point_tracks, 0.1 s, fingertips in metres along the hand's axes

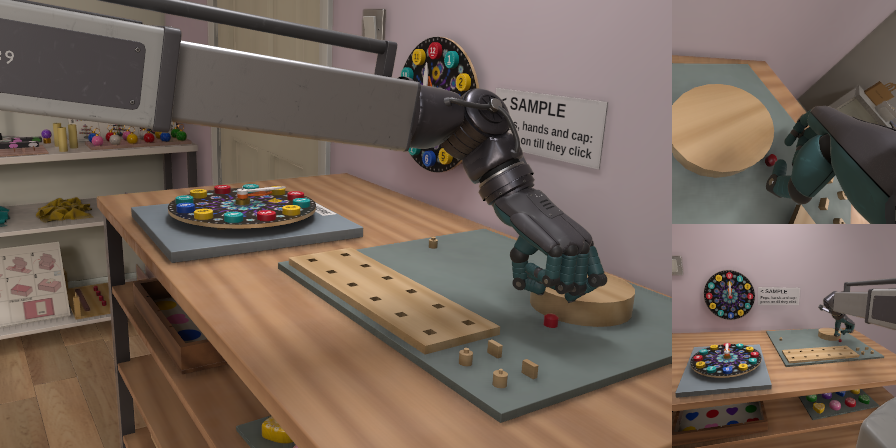R 256 92 819, 0 97 25, 75 17 -65, 9, tips 18 28 104, 18 67 105, 6 36 87, -9 31 79, -18 32 70. Base. Camera 350, 2 -96 -27
0: (560.6, 201.3, 0.789)
1: (540.8, 297.6, 0.829)
2: (564.1, 303.5, 0.810)
3 thumb: (0.018, 0.028, 0.104)
4 index: (0.018, 0.067, 0.105)
5 middle: (0.006, 0.036, 0.087)
6 ring: (-0.009, 0.031, 0.079)
7 little: (-0.018, 0.032, 0.070)
base: (0.000, 0.000, 0.000)

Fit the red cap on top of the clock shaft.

0: (560.0, 203.8, 0.790)
1: (540.1, 299.9, 0.830)
2: (563.5, 305.9, 0.811)
3 thumb: (0.018, 0.027, 0.104)
6 ring: (-0.009, 0.031, 0.078)
7 little: (-0.018, 0.033, 0.071)
